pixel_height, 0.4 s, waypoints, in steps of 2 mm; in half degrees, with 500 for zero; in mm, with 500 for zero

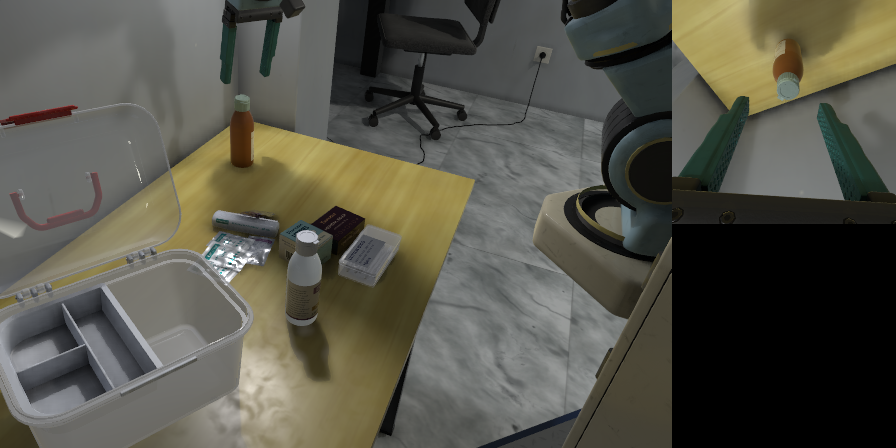R -116 349 925, -13 98 16, -77 0 -63, 64. Camera 1241, 5 57 82, 100 -9 0

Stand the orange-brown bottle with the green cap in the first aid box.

R241127395
